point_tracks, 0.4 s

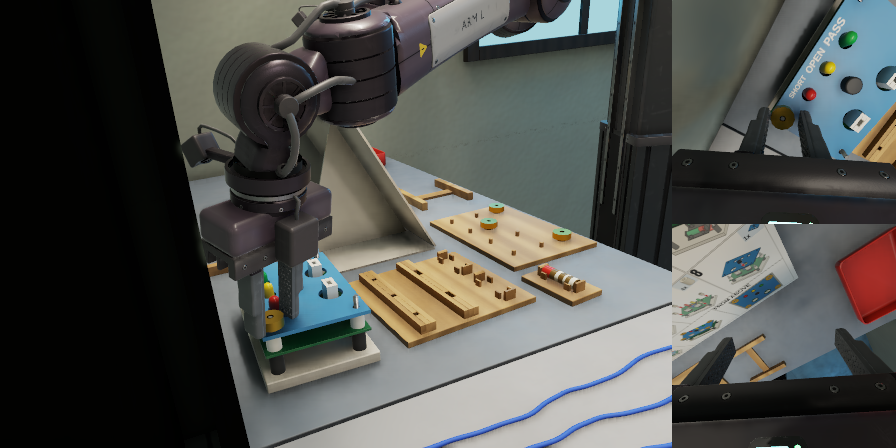R 25 -275 1023, 9 93 36, 10 -37 92, 110. L -61 85 474, -3 89 46, 68 -32 66, 32. Base. Camera 322, -9 -93 -36
0: (342.2, 26.9, 0.980)
1: (344.6, 93.2, 0.963)
2: (349.8, 85.8, 1.083)
10: (268.0, 197.8, 0.419)
11: (291.3, 300.8, 0.491)
12: (250.1, 324.5, 0.457)
base: (0.000, 0.000, 0.000)

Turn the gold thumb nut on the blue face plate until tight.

0: (342.2, 26.9, 0.980)
1: (344.6, 93.2, 0.963)
2: (349.7, 85.8, 1.083)
10: (276.7, 190.2, 0.436)
11: (272.4, 297.7, 0.500)
12: (271.7, 324.9, 0.452)
